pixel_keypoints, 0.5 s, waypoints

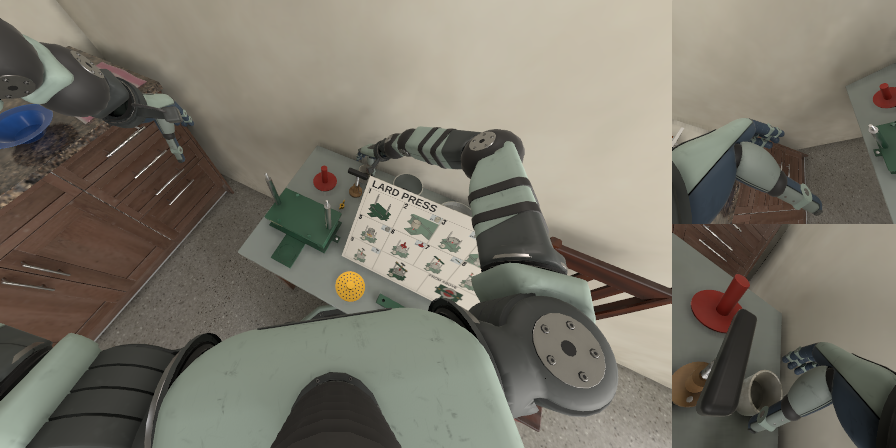R 111 -216 840, 0 43 90, -54 -76 36, 78, tips 12 -6 104, 18 85 105, 3 85 105, -10 85 102. L -307 -173 454, -1 43 90, 14 90 -42, 81, tips 13 10 103, 18 -89 104, 3 -89 105, -11 -90 102. Base. Head -8 64. Camera 737, 0 -43 -90

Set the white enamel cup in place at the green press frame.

R532386535534432534522410528t500506500i500492500m500493500r500493500 L301282500 B500500500 E500500
